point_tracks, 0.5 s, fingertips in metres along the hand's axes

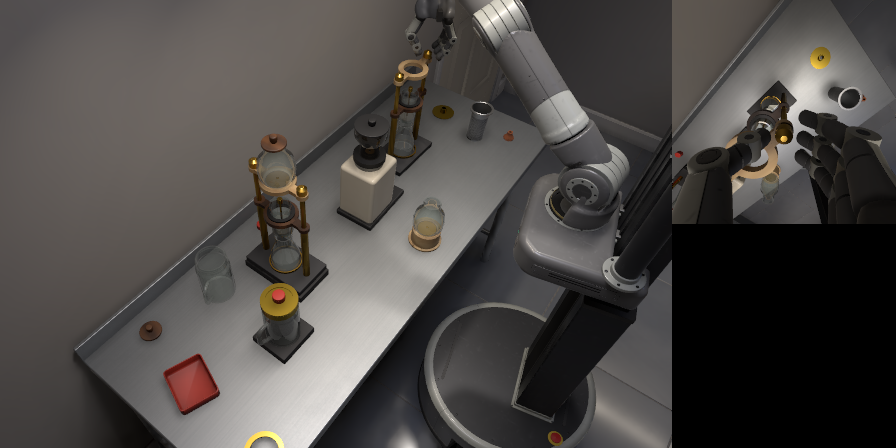R 279 -530 1628, -1 65 76, 100 -6 6, 34, tips 0 -30 176, 30 27 178, 0 27 178, -30 27 178. Base. Camera 2064, 1 -64 -77
0: (433.4, 9.6, 1.537)
1: (418.8, 47.7, 1.626)
2: (436.4, 46.9, 1.630)
3 thumb: (0.000, -0.030, 0.176)
4 index: (0.030, 0.027, 0.178)
5 middle: (0.000, 0.027, 0.178)
6 ring: (-0.030, 0.027, 0.178)
base: (0.000, 0.000, 0.000)

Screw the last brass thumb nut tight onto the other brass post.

0: (433.4, 9.6, 1.536)
1: (425.2, 51.8, 1.612)
2: (430.1, 42.7, 1.644)
4 index: (0.030, 0.028, 0.178)
5 middle: (0.000, 0.028, 0.178)
